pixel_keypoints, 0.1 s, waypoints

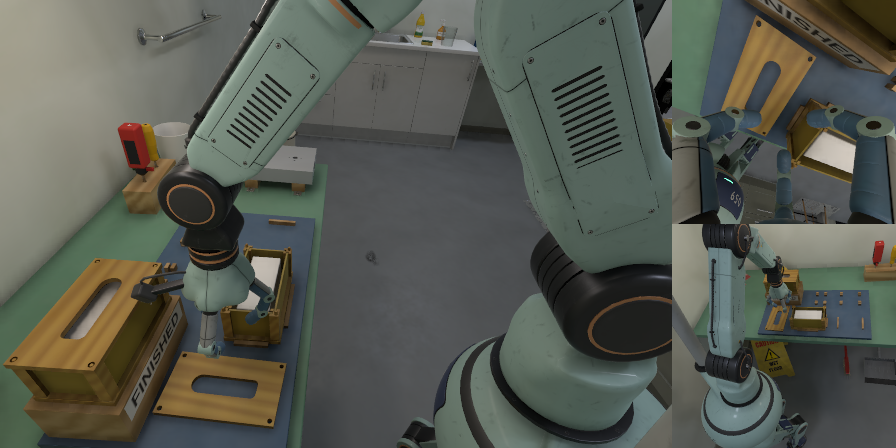R -167 159 533, -8 80 60, 7 -59 80, 56, tips 0 -36 138, 32 18 138, -31 18 138. Base. Camera 572, 8 -80 -59

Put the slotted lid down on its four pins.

R388602557387711549402647550t500500500i500500500m499500501 B500500500
